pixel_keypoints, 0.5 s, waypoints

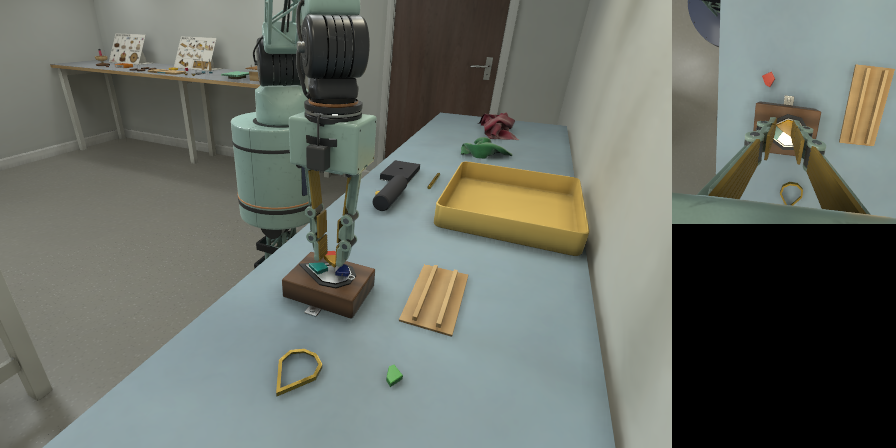R -8 45 740, -2 89 45, 90 21 -38, 30. Camera 462, 2 -89 -46

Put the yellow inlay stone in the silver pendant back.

R494449505483535503505544506
